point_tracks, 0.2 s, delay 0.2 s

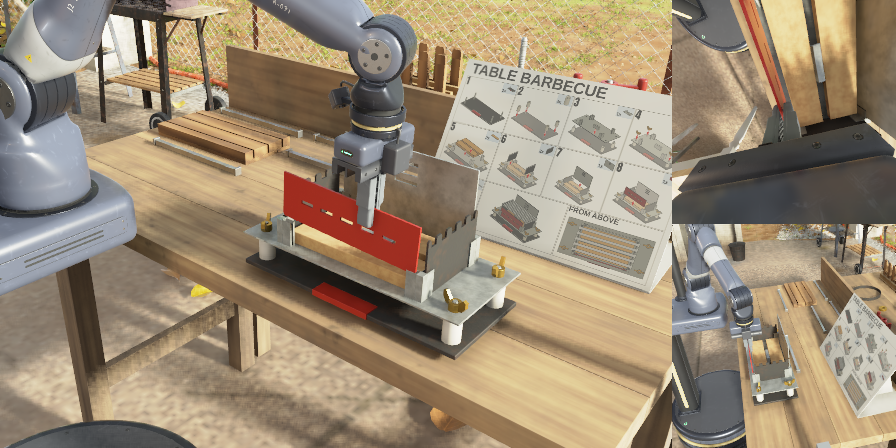R 43 -12 956, -5 87 48, 64 -34 69, 3. Base. Camera 582, 2 -89 -45
0: (374.9, 129.7, 0.898)
1: (362.2, 217.2, 0.948)
2: (372.7, 211.5, 0.964)
base: (0.000, 0.000, 0.000)

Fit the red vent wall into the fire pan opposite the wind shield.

0: (376.6, 136.3, 0.901)
1: (365.1, 223.1, 0.951)
2: (374.2, 218.0, 0.965)
